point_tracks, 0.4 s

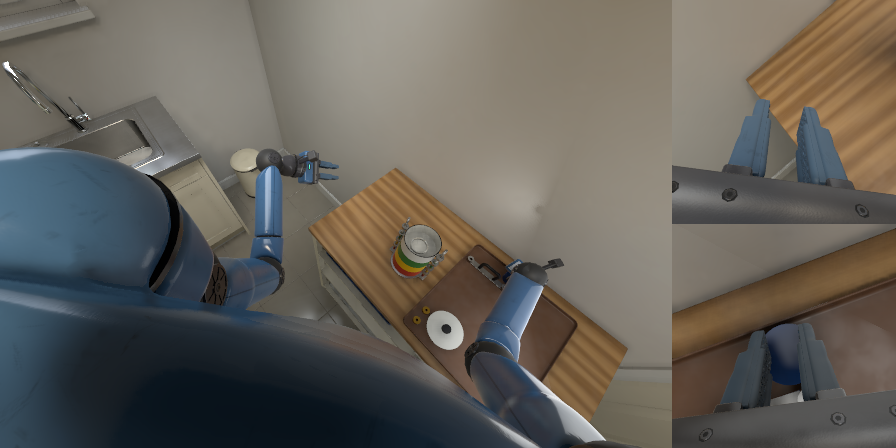R 656 181 860, 51 16 84, 49 75 -44, 26. L -8 -176 816, 82 0 58, -3 100 3, 26. Base. Camera 1755, 0 -51 -86
0: (523.2, 274.0, 0.759)
1: (512.9, 268.0, 0.870)
2: (523.4, 278.9, 0.850)
10: (301.0, 166.3, 0.746)
11: (332.6, 178.0, 0.816)
12: (332.9, 164.5, 0.815)
base: (0.000, 0.000, 0.000)

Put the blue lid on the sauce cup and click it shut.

0: (520.7, 275.2, 0.771)
1: (510.9, 269.1, 0.882)
2: (521.3, 279.8, 0.862)
10: (301.1, 166.3, 0.747)
11: (332.6, 178.0, 0.817)
12: (332.9, 164.5, 0.815)
